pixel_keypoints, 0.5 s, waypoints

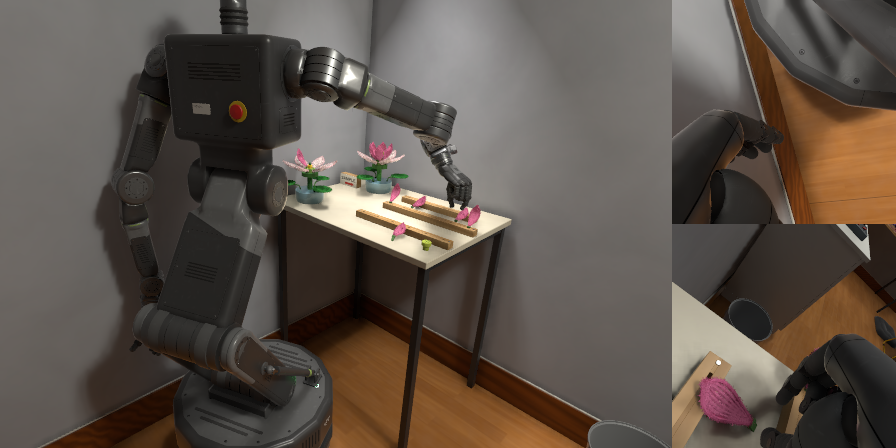R 408 -64 1370, -2 95 31, 69 23 -68, 12, tips 15 28 124, 15 66 125, 6 44 75, -10 40 66, -22 39 59. L -588 390 1263, -36 89 -28, -22 -38 -90, 96, tips 15 12 123, 21 -106 124, 4 -106 125, -13 -107 122, -28 -104 102. Base. Camera 1256, 3 -93 -36

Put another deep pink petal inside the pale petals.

R617438518613489515625491508t500500500i500500500m500500500r500500500l500500500 L329631500 B500500500
